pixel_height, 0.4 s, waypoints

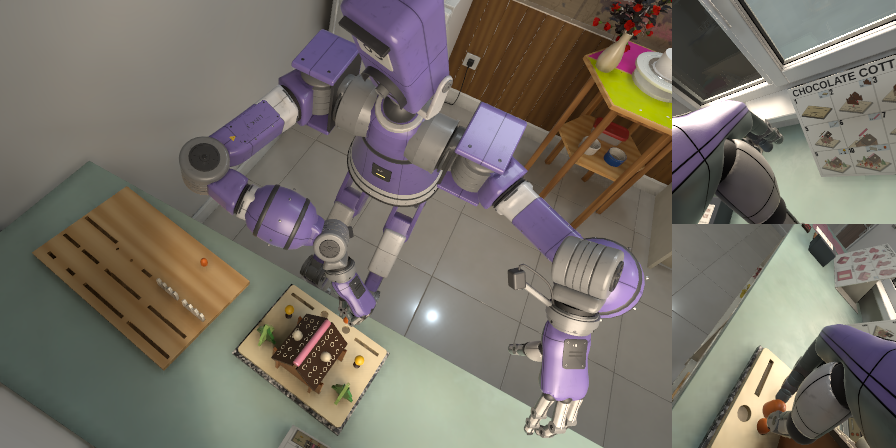R 167 960 397, -14 98 -16, 81 1 -59, 3, tips 15 34 124, 16 59 125, 7 45 62, -10 43 56. L 386 661 176, 0 100 0, -3 0 100, 96, tips 15 12 123, 21 -106 124, 4 -106 125, -13 -107 122. Base. Camera 1057, 12 82 56, 99 -14 0

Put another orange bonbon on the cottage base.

R347325051499500500497t501514495i502487495m500500500r500500500 L523386396500500500500
